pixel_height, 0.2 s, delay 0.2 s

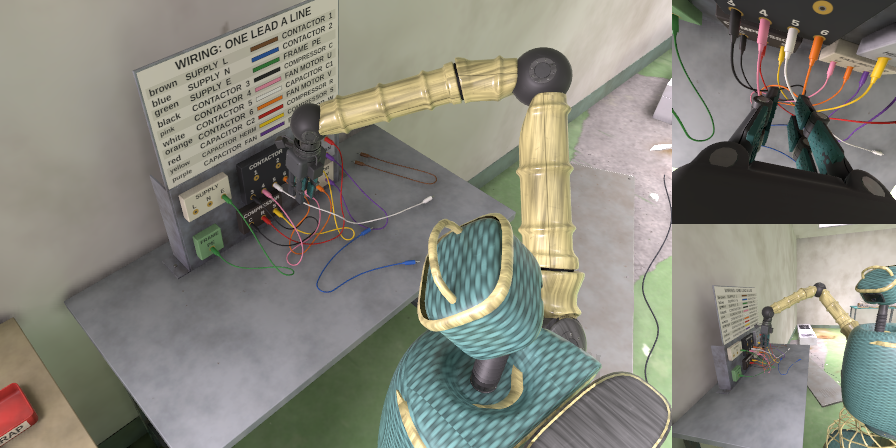R -87 996 1086, -13 98 14, 76 0 64, 23. Base. Camera 1193, 0 72 70, 100 0 0

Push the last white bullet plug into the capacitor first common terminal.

R344181194494552497525 B500500500
